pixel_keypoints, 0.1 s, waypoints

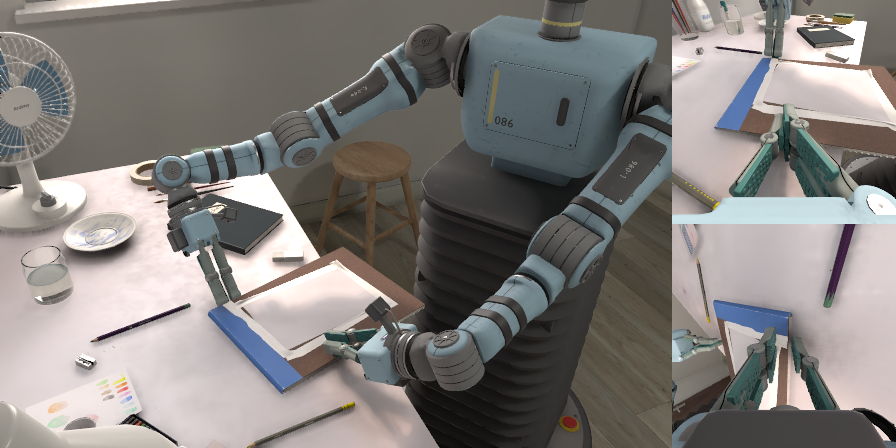R -201 123 1059, 40 91 0, -48 21 85, 20. L -2 191 936, -67 7 74, 65 -42 63, 0. Camera 1459, -1 -84 -55

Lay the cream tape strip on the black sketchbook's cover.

R360513496390603498382606502 L552696505501680506493691506
